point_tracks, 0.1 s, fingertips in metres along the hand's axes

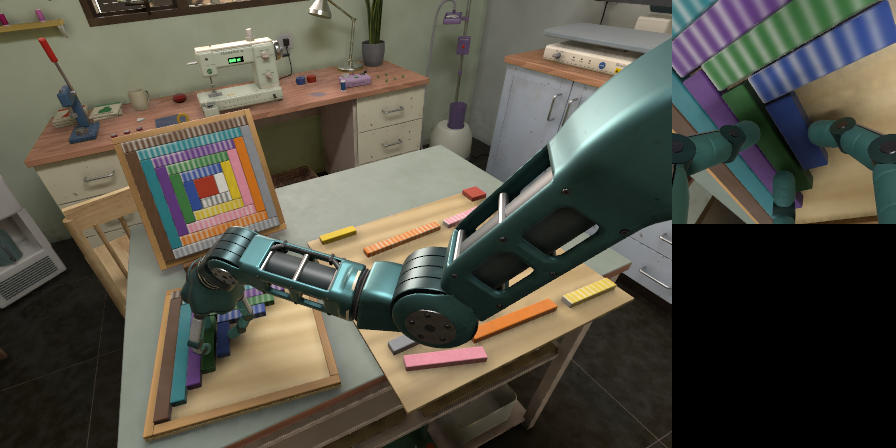R -220 199 660, -16 82 55, 70 49 -52, 43, tips 0 -30 152, 26 15 152, -25 15 152. Base. Camera 583, -7 -80 -60
0: (212.3, 284.3, 0.594)
1: (205.2, 321.4, 0.676)
2: (223.2, 343.7, 0.643)
3 thumb: (0.000, -0.030, 0.152)
4 index: (0.026, 0.015, 0.152)
5 middle: (-0.025, 0.015, 0.152)
base: (0.000, 0.000, 0.000)

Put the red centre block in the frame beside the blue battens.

0: (209.9, 284.5, 0.593)
1: (203.1, 321.6, 0.675)
2: (221.0, 344.0, 0.643)
4 index: (0.026, 0.015, 0.153)
5 middle: (-0.025, 0.014, 0.152)
